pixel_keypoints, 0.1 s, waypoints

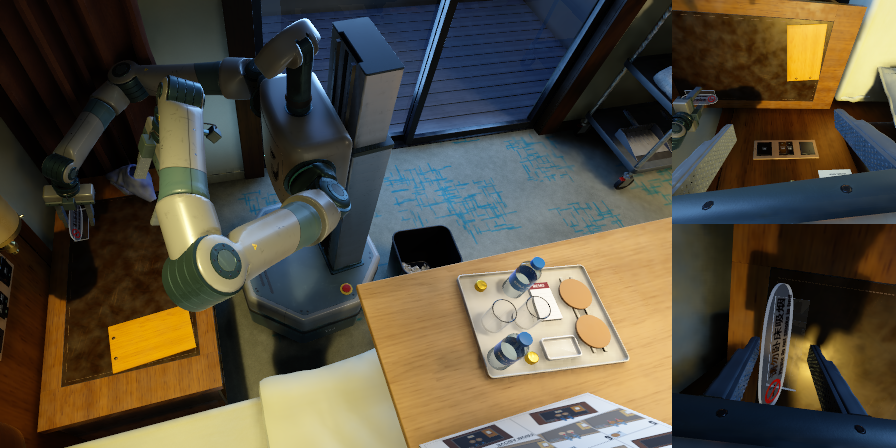R -839 -7 1423, -25 57 78, 93 -8 36, 62. L -408 -61 948, -48 65 59, 46 76 -46, 128. Base. Camera 1769, 9 -55 -83

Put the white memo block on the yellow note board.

R236463501232497502257495499 L327396499322495499305421500 B500500500
